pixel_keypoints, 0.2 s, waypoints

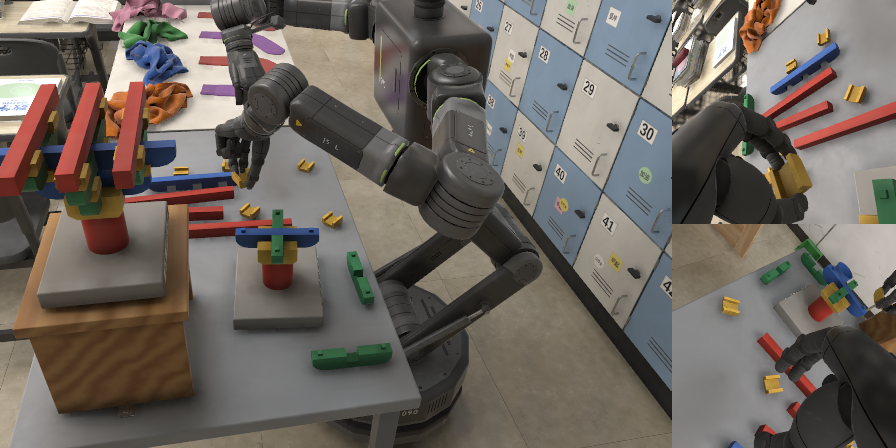R -177 -248 1285, -6 80 59, 45 55 -70, 58, tips 15 11 125, 24 83 126, 6 83 125, -10 40 66, -21 39 60. L -163 -88 1023, -21 83 51, 50 54 -68, 29, tips 15 -23 124, 23 -68 125, 6 -67 125, -10 -43 56, -22 -42 50. Base. Camera 1571, 5 -80 -60

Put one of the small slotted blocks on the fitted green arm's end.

R419257500414323502427346498t500500500i500500500m500500500r500500500l500500500 L450369417440474429436457424t501486497i500505499m500506498r500500500l500500500 B500499500
